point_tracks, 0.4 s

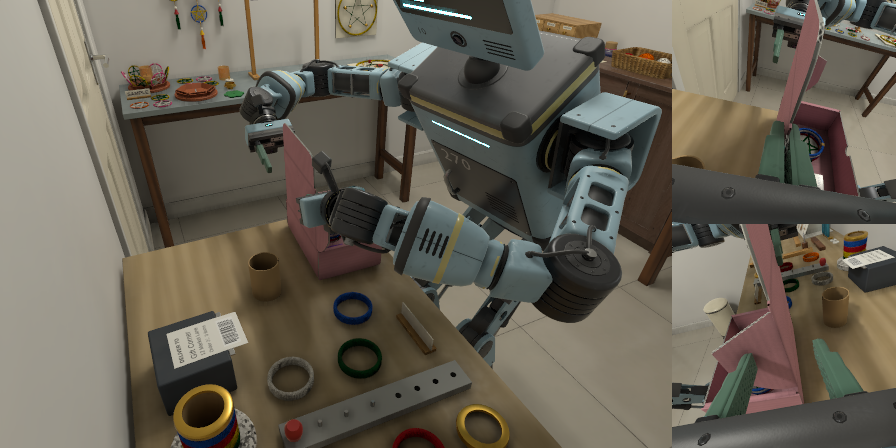R -124 -140 1028, 38 78 -49, -91 24 -34, 58. L -43 -48 851, -37 -17 91, 92 -23 33, 3. Base. Camera 626, 0 -83 -56
0: (265.9, 127.9, 1.087)
1: (297.4, 159.8, 1.041)
2: (265.5, 166.1, 1.015)
10: (336.2, 206.8, 0.741)
11: (318.3, 197.1, 0.855)
12: (307.3, 199.6, 0.847)
base: (0.000, 0.000, 0.000)

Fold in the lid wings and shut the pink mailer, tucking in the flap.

0: (273.3, 135.4, 1.048)
1: (298.4, 170.5, 0.996)
2: (282.2, 173.9, 0.983)
10: (336.4, 206.4, 0.742)
11: (317.1, 197.0, 0.855)
12: (307.2, 199.2, 0.848)
